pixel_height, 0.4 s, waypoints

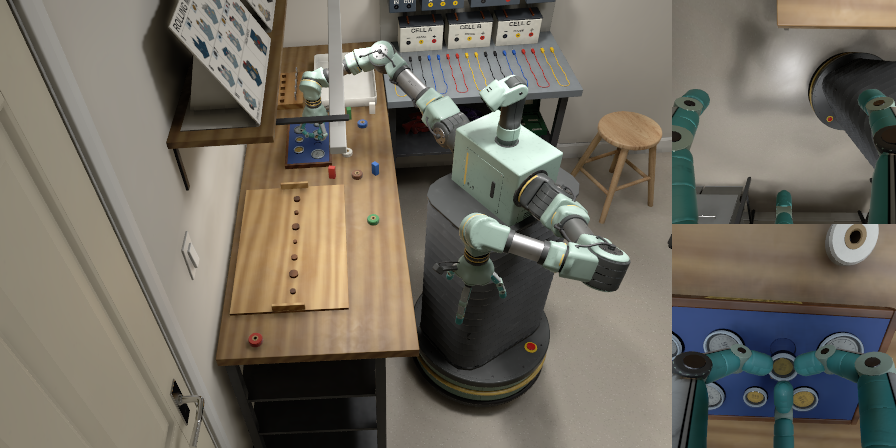R -162 1397 1883, 0 100 0, -43 0 -90, 22, tips 0 -20 132, 16 9 132, -16 9 132. L 268 1238 956, 0 100 0, -52 0 85, 142, tips 0 82 147, 71 -41 147, -71 -41 147. Base. Camera 1451, -5 71 71, 100 6 0

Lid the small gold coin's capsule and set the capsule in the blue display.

R317138042500500500485t500502499i495497497m504498497 L470295213500500500500 B500500500
